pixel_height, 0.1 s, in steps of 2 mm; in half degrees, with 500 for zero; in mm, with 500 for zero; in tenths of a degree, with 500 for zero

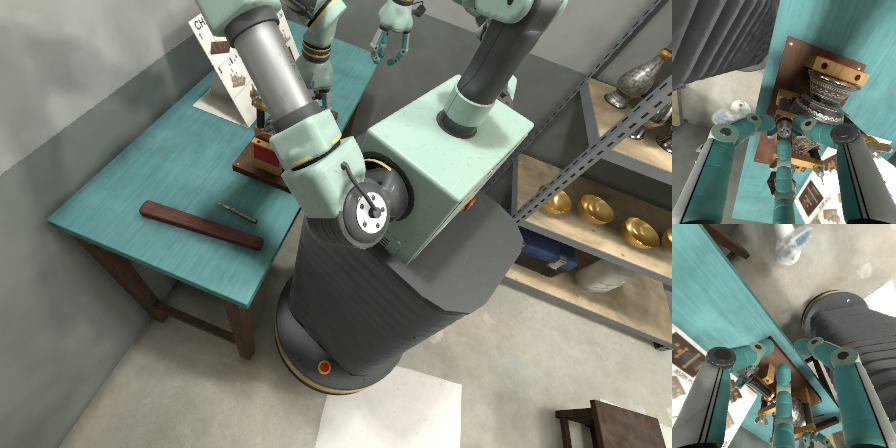R 231 492 913, 0 100 0, 10 0 -100, 28, tips 0 -22 147, 19 11 147, -19 11 147. L 27 535 672, 0 100 0, -89 0 -46, 25, tips 0 20 147, 18 -10 146, -18 -10 147. Base. Camera 1522, 15 83 54, 98 -18 0

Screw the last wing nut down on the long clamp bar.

R382056515500500500500t500500499i499499500m500500500 L306113493500501500492t500495500i496502500m504502500 B500500500
